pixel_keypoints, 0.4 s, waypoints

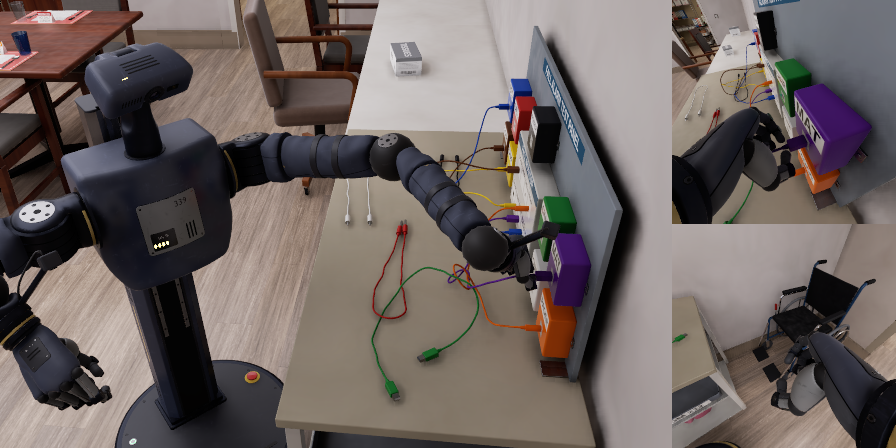R -350 245 928, 46 55 70, 52 47 -71, 14, tips 17 26 106, 17 67 108, 7 43 75, -10 40 66, -21 39 60. L 371 103 1153, 54 69 48, -12 63 -77, 5, tips 18 -32 107, 18 -62 108, 6 -43 73, -10 -40 64, -22 -39 59. Base. Camera 941, -4 -82 -57

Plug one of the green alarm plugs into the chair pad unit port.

R208691500269728498274747502t500500500i499500500m500500500r500500500l500500500 L667513500693586498692570501t500503499i500497500m500500501r500499502l500500501 B500500500
